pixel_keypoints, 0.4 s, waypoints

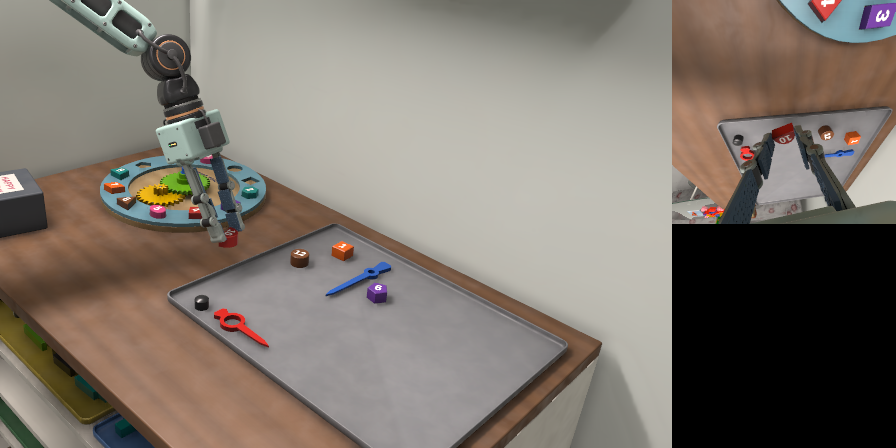R -184 1 1157, 29 93 23, 52 -36 78, 36. Base. Camera 639, 8 -88 -46

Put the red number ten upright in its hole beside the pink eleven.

R337329574363426590370411585 B500500500
